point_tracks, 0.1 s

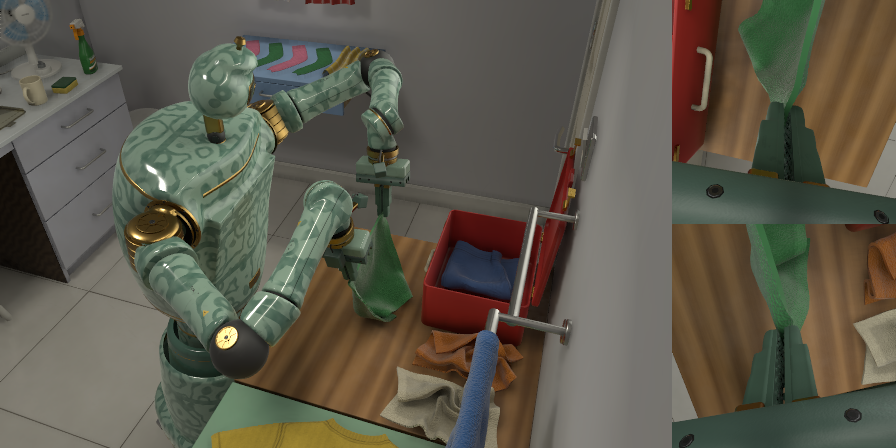R 28 99 1213, 21 64 74, 92 12 -36, 4. L 108 -31 1371, 5 89 45, -93 -12 34, 3. Base. Camera 1026, -4 -79 -61
0: (336.9, 234.8, 1.124)
1: (343.6, 271.3, 1.217)
2: (354.5, 273.2, 1.209)
10: (381.8, 159.9, 1.317)
11: (377.7, 208.9, 1.375)
12: (387.4, 210.0, 1.367)
base: (0.000, 0.000, 0.000)

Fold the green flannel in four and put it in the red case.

0: (332.1, 230.5, 1.093)
1: (339.5, 268.5, 1.185)
2: (349.9, 270.2, 1.177)
10: (379.2, 154.1, 1.287)
11: (375.8, 204.7, 1.344)
12: (385.0, 205.7, 1.337)
